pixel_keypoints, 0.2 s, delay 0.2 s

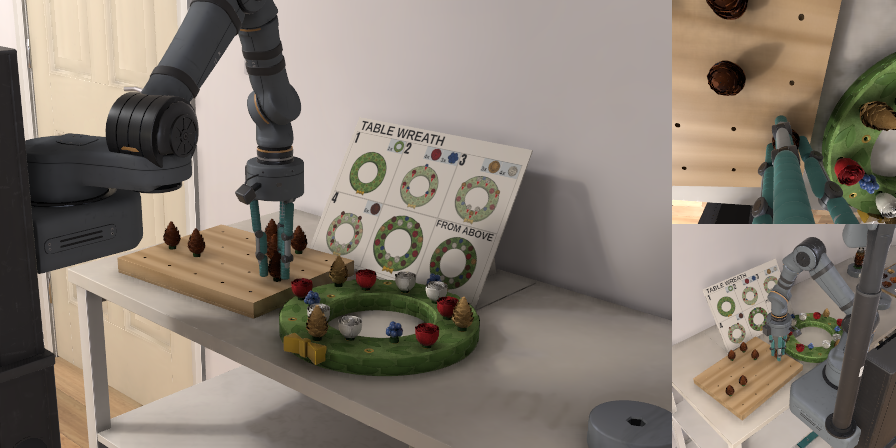R -106 79 1730, 0 95 30, 98 -5 18, 32. Camera 649, 1 -95 -30

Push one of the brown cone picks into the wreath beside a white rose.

R439457497427553497453552496
